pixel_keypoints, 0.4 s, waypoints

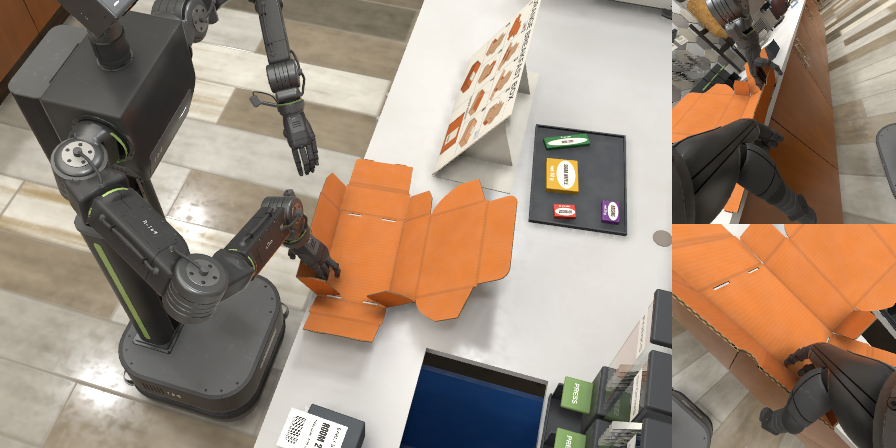R -67 85 1641, -30 47 83, 93 35 13, 80, tips 16 9 103, 18 89 104, 7 115 95, -11 90 102, -24 88 86. L -96 -163 1796, 3 57 82, -33 -77 54, 81, tips 13 11 103, 18 -89 104, 3 -90 105, -11 -90 102, -24 -88 86. Base. Camera 2323, -3 -56 -83

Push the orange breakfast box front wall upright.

R477520498441540500485570498t497480500i500500500m497477509l500500500 L456349500t500500500i500500500m500500500r500501500 B500500500
